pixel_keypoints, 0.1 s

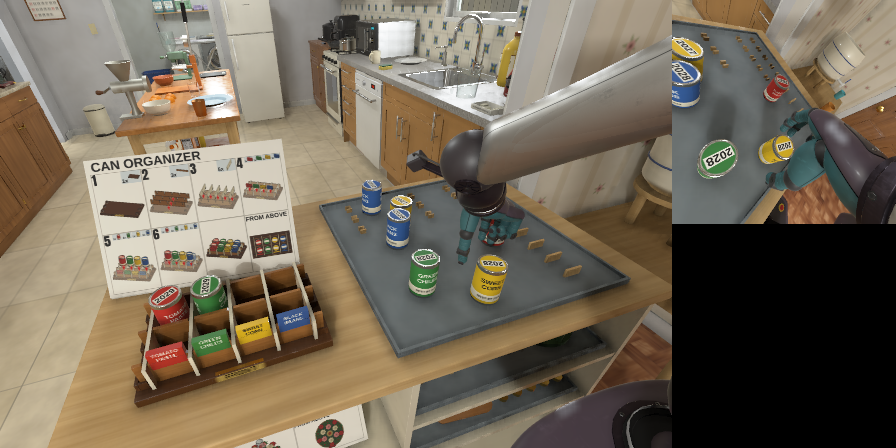R 253 40 601, 4 82 57, 74 -41 53, 69, tips 15 5 124, 24 89 126, 6 89 125, -10 40 66, -22 39 59. Base. Camera 528, -5 -82 -57

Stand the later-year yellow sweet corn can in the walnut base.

R674448510644551510671519509t500500500i500500500m500500500r500500500l500500500 B500500500
